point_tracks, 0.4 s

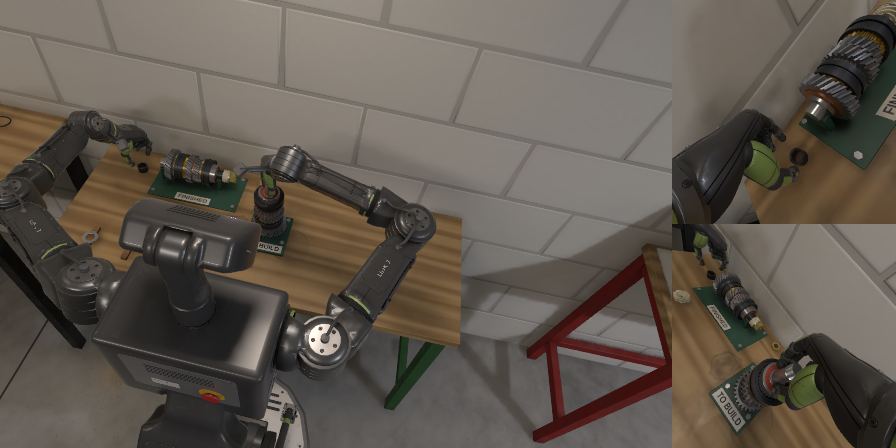R -174 -93 1195, -17 60 78, -24 -79 56, 23, tips 15 29 123, 23 66 124, 6 67 124, -10 41 64, -21 39 58. L -592 -201 1391, -11 59 80, -55 63 -54, 28, tips 15 -17 124, 15 -76 125, 6 -44 74, -10 -41 66, -22 -39 60. Base. Camera 1895, 12 -59 -80
0: (270.7, 154.2, 1.101)
1: (269.4, 193.6, 1.183)
2: (266.7, 181.2, 1.207)
3: (0.015, 0.029, 0.123)
4: (0.023, 0.066, 0.124)
5: (0.006, 0.067, 0.124)
6: (-0.010, 0.041, 0.064)
7: (-0.021, 0.039, 0.058)
10: (129.0, 126.3, 1.295)
11: (132.6, 160.8, 1.378)
12: (145.0, 152.1, 1.404)
13: (0.015, -0.017, 0.124)
14: (0.015, -0.076, 0.125)
15: (0.006, -0.044, 0.074)
16: (-0.010, -0.041, 0.066)
17: (-0.022, -0.039, 0.060)
base: (0.000, 0.000, 0.000)

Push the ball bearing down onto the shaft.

0: (271.0, 137.4, 1.060)
1: (270.6, 183.2, 1.135)
2: (266.3, 164.1, 1.172)
3: (0.015, 0.017, 0.125)
4: (0.023, 0.077, 0.125)
5: (0.006, 0.077, 0.126)
6: (-0.010, 0.041, 0.065)
7: (-0.021, 0.039, 0.059)
10: (129.4, 126.1, 1.297)
11: (133.0, 160.6, 1.380)
12: (145.3, 151.9, 1.405)
17: (-0.021, -0.039, 0.060)
